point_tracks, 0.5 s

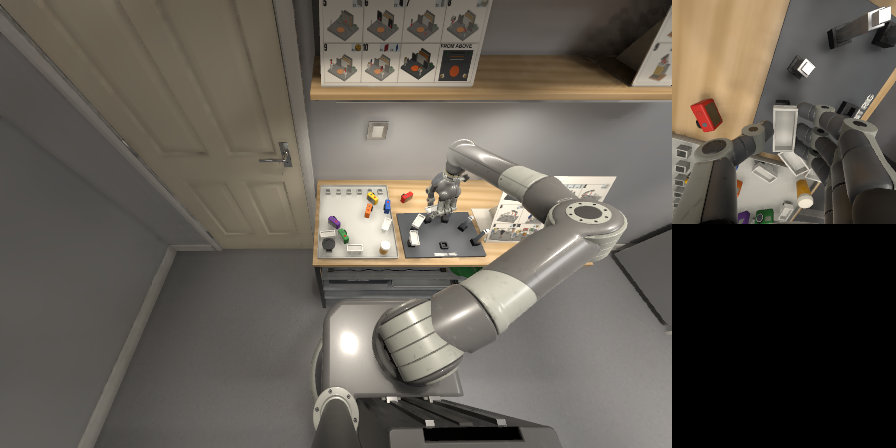R 427 -72 977, 1 59 81, 32 77 -56, 26, tips 0 -25 175, 30 24 178, 0 25 178, -30 25 178. Base. Camera 897, 0 -55 -84
0: (443.9, 186.5, 0.880)
1: (430.3, 202.5, 0.990)
2: (436.3, 210.2, 0.964)
3: (0.000, -0.025, 0.175)
4: (0.030, 0.024, 0.178)
5: (0.000, 0.025, 0.178)
6: (-0.030, 0.025, 0.178)
base: (0.000, 0.000, 0.000)

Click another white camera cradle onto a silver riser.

0: (443.3, 187.4, 0.884)
1: (430.9, 204.5, 0.990)
2: (434.9, 209.6, 0.973)
3: (0.000, -0.013, 0.171)
4: (0.030, 0.016, 0.175)
5: (0.000, 0.018, 0.176)
6: (-0.030, 0.018, 0.176)
